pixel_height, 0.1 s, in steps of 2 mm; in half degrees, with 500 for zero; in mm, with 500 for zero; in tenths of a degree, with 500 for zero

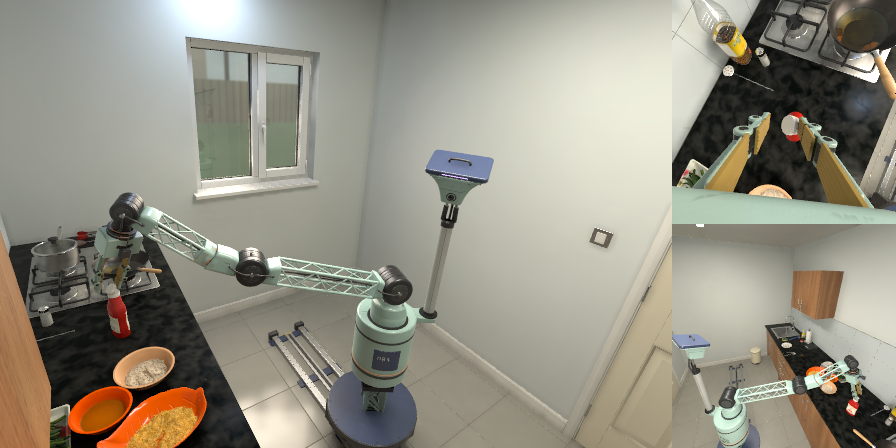R -786 782 1125, -37 93 5, 58 19 79, 56. Base. Camera 1023, 3 39 92, 100 -8 0

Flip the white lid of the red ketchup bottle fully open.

R103280128484498501500 B500500500
